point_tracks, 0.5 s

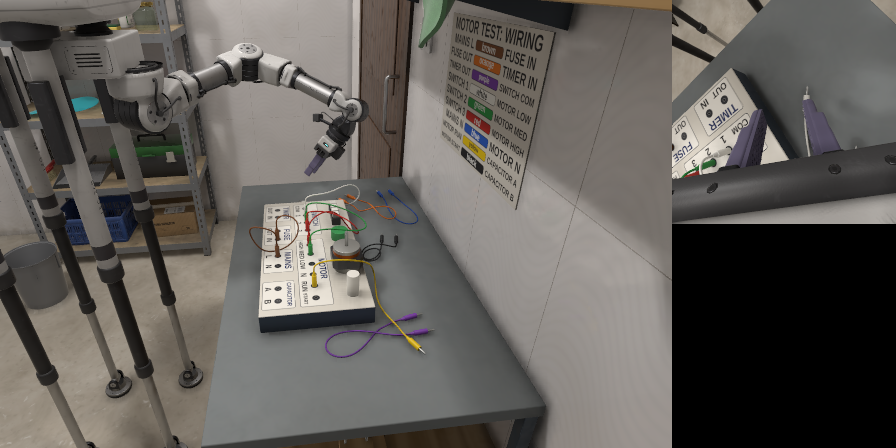R -74 -165 1316, -58 71 40, 29 -28 92, 40. Base. Camera 636, -1 -87 -50
0: (333.5, 138.0, 1.268)
1: (307.3, 170.7, 1.288)
2: (313.9, 167.4, 1.343)
base: (0.000, 0.000, 0.000)

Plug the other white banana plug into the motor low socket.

0: (341.4, 162.6, 1.290)
1: (311.0, 189.0, 1.320)
2: (315.5, 181.0, 1.371)
